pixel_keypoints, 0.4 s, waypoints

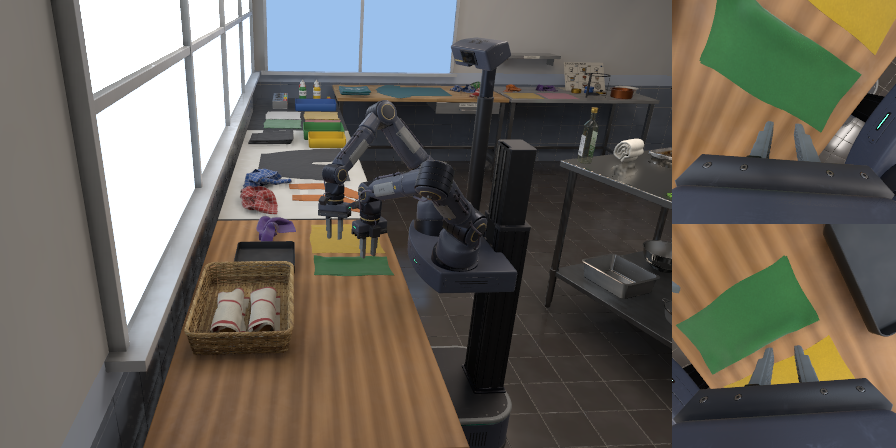R -5 41 2001, 0 97 24, -93 -9 36, 29. L 108 98 1870, -3 91 42, 88 -17 43, 29. Base. Camera 905, 2 -92 -39

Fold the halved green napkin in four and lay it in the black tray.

R506474494512523499498522493 L526500500532545500515548505 B500500500
